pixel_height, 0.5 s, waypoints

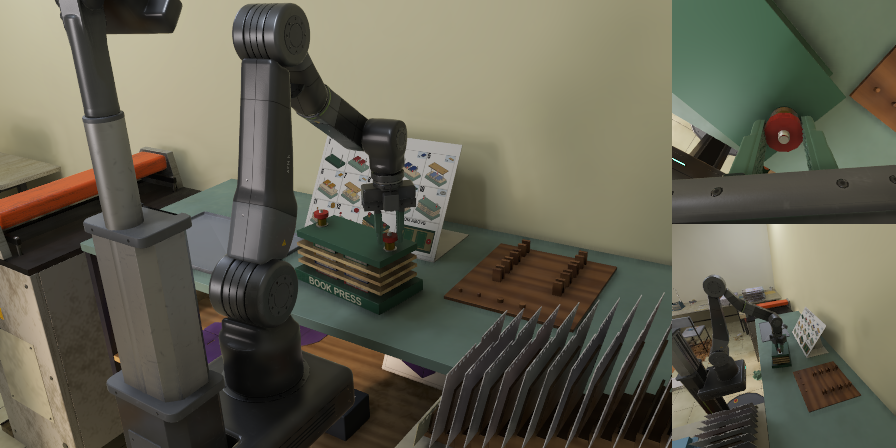R 78 606 1357, 0 100 -1, 100 0 10, 33. Base. Camera 760, -3 39 92, 100 7 0

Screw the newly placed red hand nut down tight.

R389236155500540500516 B500500500
